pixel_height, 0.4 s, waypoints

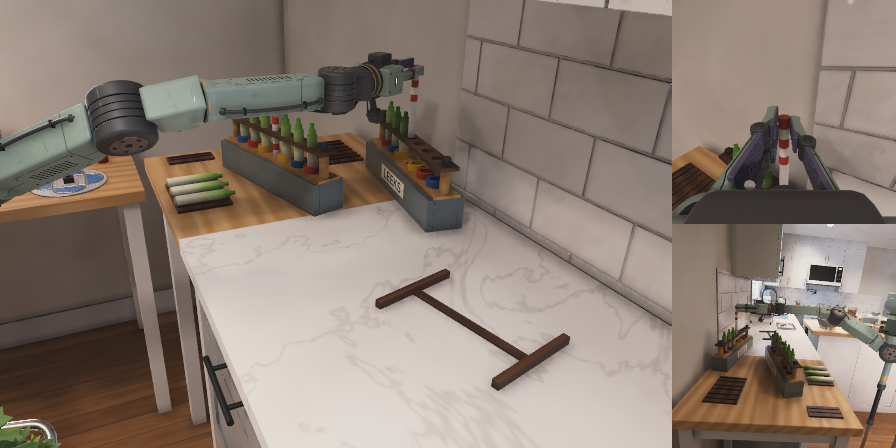R 159 229 1198, 64 1 77, 77 0 -64, 14. Base. Camera 512, 0 44 90, 100 -1 0

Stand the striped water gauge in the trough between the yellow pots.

R409101217500500500494 B500500500
